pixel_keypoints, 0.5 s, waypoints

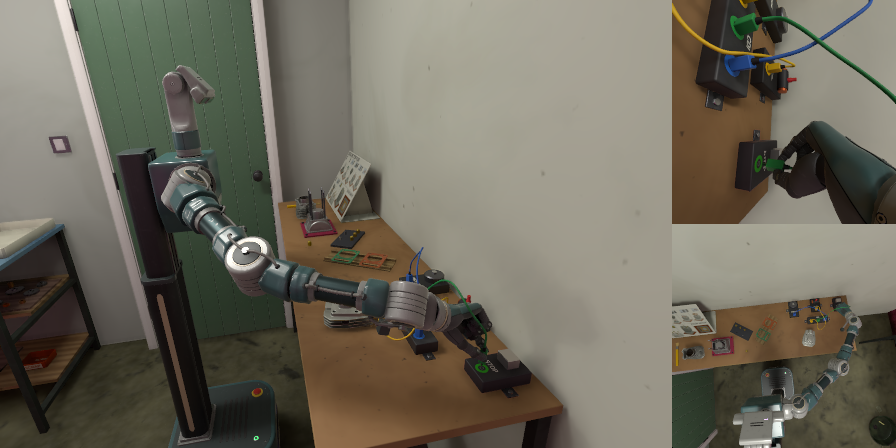R 296 258 734, 65 76 -2, 50 -40 77, 2, tips 15 35 124, 16 58 126, 7 45 63, -10 43 56, -22 41 51. Base. Camera 581, -5 -94 -35

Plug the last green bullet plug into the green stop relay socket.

R605630503642701507644693501t501514496i502484494m500500500r499500500l501499501 B500500500
